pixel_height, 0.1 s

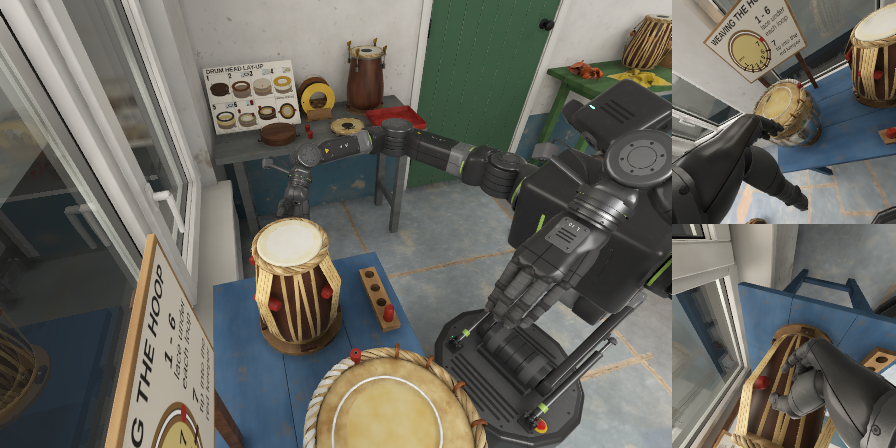R -159 603 639, -25 2 -97, -2 100 3, 20, tips 15 22 124, 15 71 125, 6 43 74, -10 41 65, -21 39 59. L 271 433 324, 0 100 0, 84 0 54, 96, tips 15 12 123, 21 -106 124, 4 -106 125, -13 -107 122, -28 -104 102. Base. Camera 802, -1 67 74, 100 2 0

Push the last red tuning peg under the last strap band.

R280228202500500500499t500500500i500499500m500500500r500500500l500500500 L519289369 B500500500
